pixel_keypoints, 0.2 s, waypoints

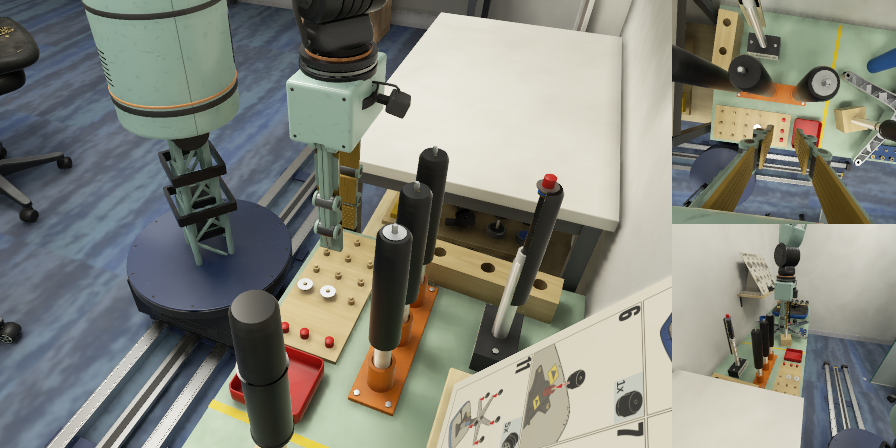R 4 0 757, 0 76 65, -39 60 -70, 42. Base. Camera 799, 0 -76 -65

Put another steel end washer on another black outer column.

R499420576506497567490533571 B500500500
